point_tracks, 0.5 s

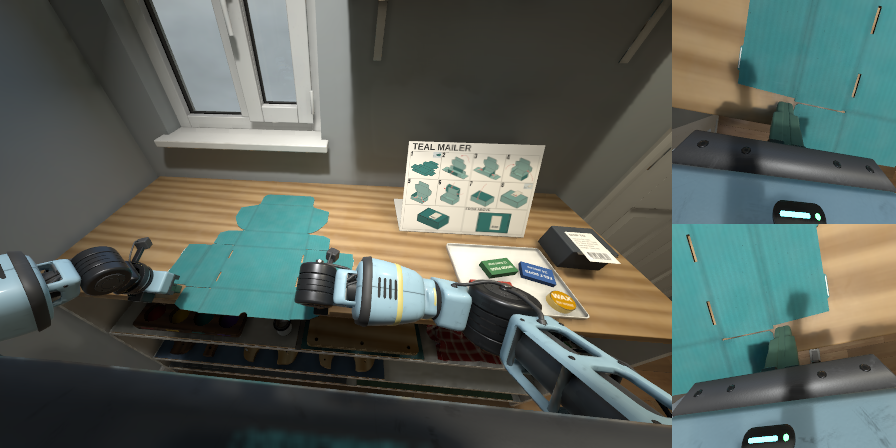R -23 198 593, 6 42 91, 100 3 -8, 0. L -442 178 616, 2 43 90, 100 7 -6, 0. Base. Head 5 43. Camera 564, 0 -73 -68
0: (320.9, 291.2, 0.484)
1: (322.4, 297.5, 0.594)
2: (329.9, 298.0, 0.592)
10: (138.7, 278.8, 0.507)
11: (177.8, 287.9, 0.615)
12: (170.8, 287.3, 0.616)
base: (0.000, 0.000, 0.000)
head: (0.087, 0.751)

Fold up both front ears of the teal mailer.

0: (319.1, 290.8, 0.486)
1: (320.4, 297.1, 0.596)
2: (327.9, 297.6, 0.594)
10: (135.5, 275.7, 0.501)
11: (177.8, 285.2, 0.609)
12: (170.8, 284.8, 0.611)
